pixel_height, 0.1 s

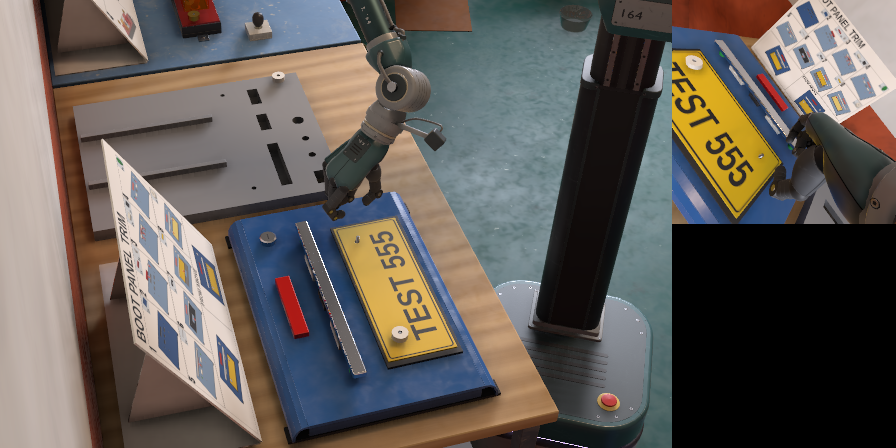R 40 1171 1286, -1 100 2, -79 0 -62, 23, tips 16 20 106, 16 74 108, 7 43 74, -10 40 66, -22 39 59. Base. Camera 1271, 1 68 73, 100 -1 0

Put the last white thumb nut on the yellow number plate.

R341189099500507500499t500500500i501500500m500500499r500500500l500500500
